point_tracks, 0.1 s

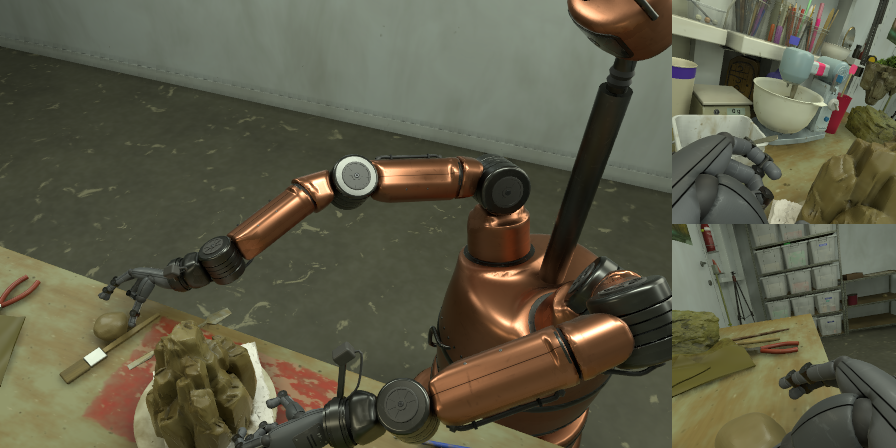R -407 157 1093, -61 78 -13, -74 -50 46, 78, tips 13 -6 104, 20 84 105, 5 85 105, -8 34 55. L -112 260 788, -68 -8 73, 65 -52 56, 26, tips 14 -13 90, 13 -66 91, 5 -37 62, -8 -34 55. Camera 1790, -1 -74 -67
0: (159.7, 256.2, 1.109)
1: (133.6, 321.7, 1.071)
2: (103.9, 292.3, 1.116)
3: (0.013, -0.006, 0.104)
4: (0.020, 0.084, 0.105)
5: (0.005, 0.085, 0.105)
6: (-0.008, 0.034, 0.055)
10: (310.0, 446.6, 0.701)
11: (264.5, 403.3, 0.801)
12: (239.9, 426.9, 0.775)
13: (0.014, -0.013, 0.090)
14: (0.013, -0.066, 0.091)
15: (0.005, -0.037, 0.062)
16: (-0.008, -0.034, 0.055)

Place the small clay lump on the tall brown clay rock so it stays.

0: (156.2, 264.7, 1.110)
1: (127.9, 329.0, 1.074)
2: (100.8, 300.5, 1.116)
3: (0.013, -0.004, 0.104)
4: (0.020, 0.081, 0.106)
5: (0.005, 0.081, 0.105)
10: (310.0, 446.6, 0.701)
11: (264.6, 403.2, 0.801)
12: (239.8, 427.0, 0.775)
13: (0.014, -0.012, 0.091)
15: (0.005, -0.036, 0.063)
16: (-0.008, -0.034, 0.056)
